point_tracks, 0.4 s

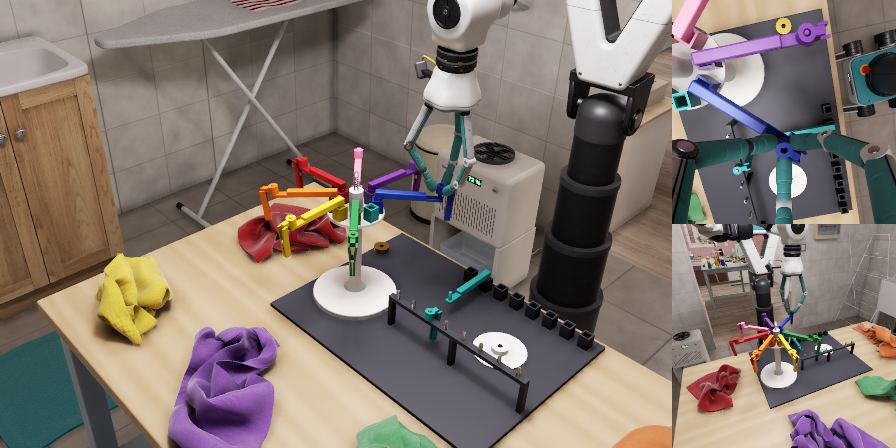R 172 -62 1149, -1 83 56, 100 1 1, 13, tips 0 -13 198, 11 6 199, -10 6 198. Base. Camera 803, 0 -84 -54
0: (448.7, 117.1, 1.082)
1: (431.0, 184.5, 1.149)
2: (451.0, 184.7, 1.149)
3: (0.000, -0.013, 0.198)
4: (0.011, 0.006, 0.199)
5: (-0.010, 0.006, 0.198)
base: (0.000, 0.000, 0.000)

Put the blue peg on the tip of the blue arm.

0: (456.0, 122.9, 1.086)
1: (434.7, 188.7, 1.153)
2: (446.8, 189.8, 1.154)
3: (0.000, -0.011, 0.198)
4: (0.008, 0.004, 0.198)
5: (-0.007, 0.005, 0.197)
